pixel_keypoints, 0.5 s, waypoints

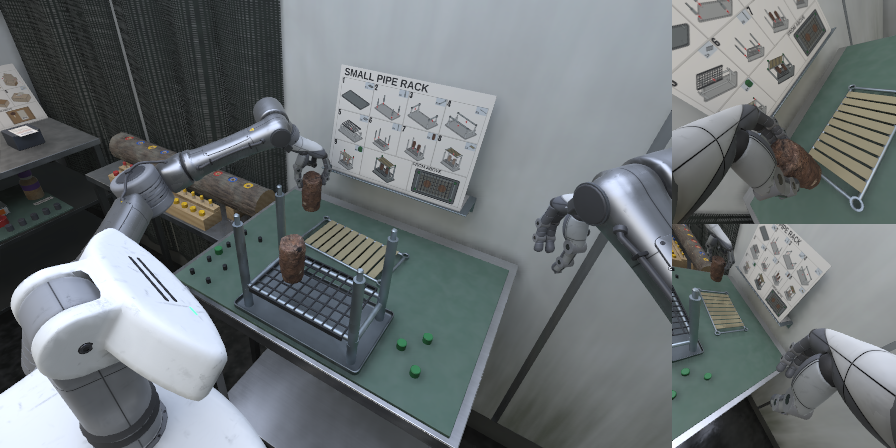R 362 51 639, -5 80 59, 6 -59 81, 35, tips 14 25 134, 26 77 136, 6 76 135, -11 43 71. L -69 -123 1099, -5 79 61, -88 26 -41, 51, tips 13 -16 134, 26 -83 135, 7 -83 135, -12 -46 60. Base. Camera 745, 4 -80 -60

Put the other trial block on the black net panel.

R743454500720562497707528503t500500500i500500500m500500500r500500500 L497412332483475357506477329t500484498i499509498m500507499r500500500 B500500500
